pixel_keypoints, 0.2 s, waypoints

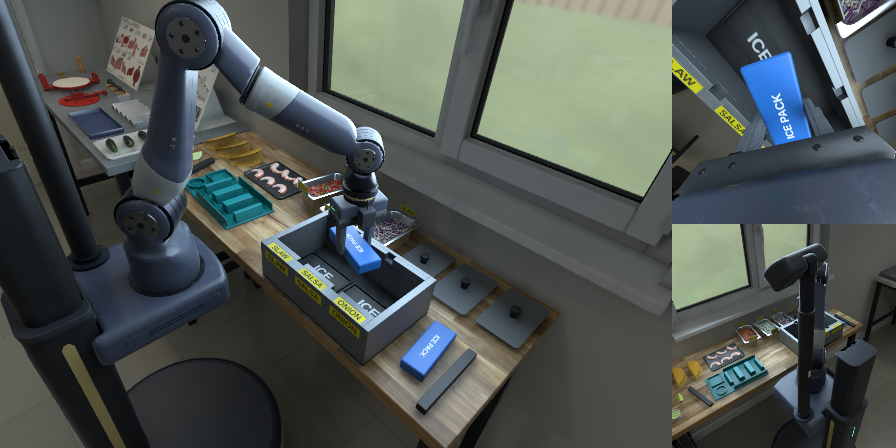R 39 45 877, -6 81 59, 89 -22 39, 54. Base. Camera 1565, 6 -81 -59

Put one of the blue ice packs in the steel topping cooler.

R537475472519554470541538476 B500500500
